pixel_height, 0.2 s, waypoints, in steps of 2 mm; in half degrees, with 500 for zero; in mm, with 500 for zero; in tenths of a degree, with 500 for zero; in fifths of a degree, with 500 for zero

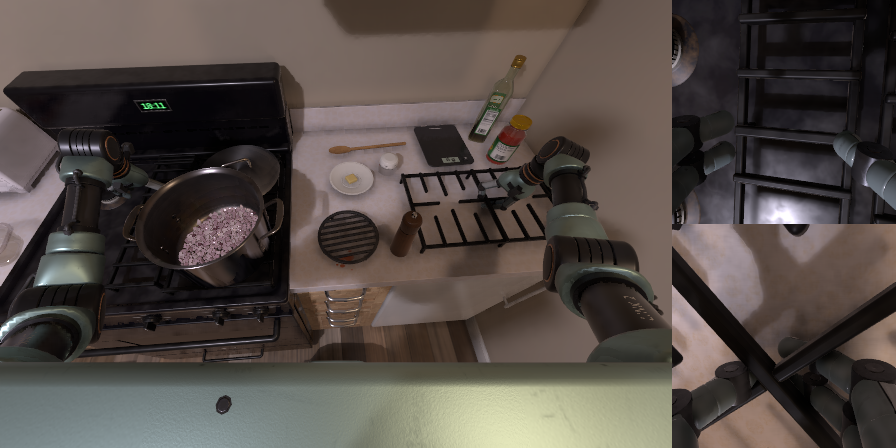R 468 640 487, -23 96 16, 79 28 -54, 4, tips 0 -19 143, 12 4 143, -12 0 143. L -536 562 462, -24 93 28, 97 23 8, 66, tips 0 42 142, 12 -40 142, -12 -41 143. Base. Head 0 57. Camera 1582, 0 84 54, 100 0 0

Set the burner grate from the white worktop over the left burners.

R490197483500500500496t500525487i500481491m500485492 L145192510500500500501t500500500i500500500m500501500 B500500500
